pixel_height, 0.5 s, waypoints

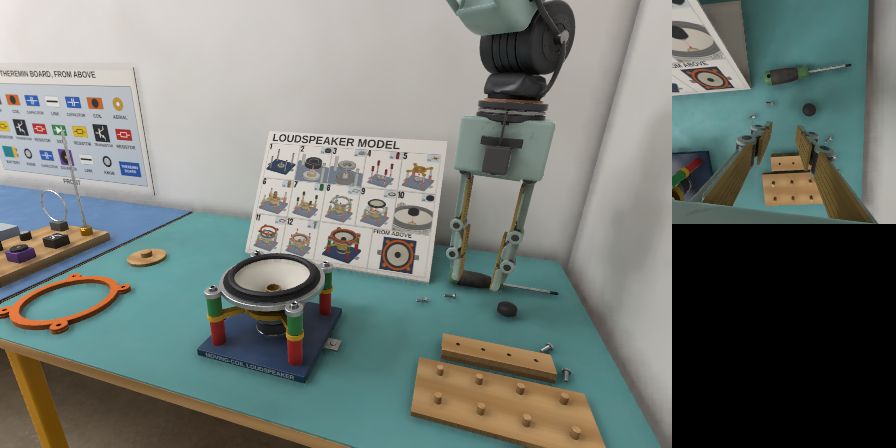R 240 280 536, -3 100 -1, 87 2 -50, 48. Camera 375, 1 36 93, 100 -2 0

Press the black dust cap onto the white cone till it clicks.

R512281064501505496500
